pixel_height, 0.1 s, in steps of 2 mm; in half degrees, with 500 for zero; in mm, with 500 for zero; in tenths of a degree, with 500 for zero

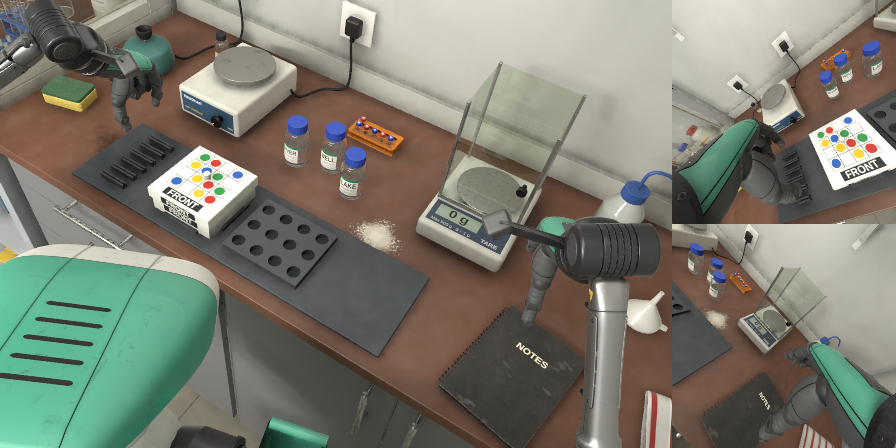R 306 586 429, 1 100 0, 30 0 95, 96, tips 15 -12 123, 21 106 124, 4 106 125, -13 107 122, -28 104 102. L -276 624 765, 0 100 0, -44 0 -90, 39, tips 15 -9 124, 15 -84 126, 6 -44 74, -10 -40 66, -21 -39 60. Base. Camera 1724, 6 76 65, 100 -8 0

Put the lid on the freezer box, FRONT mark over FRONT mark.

done
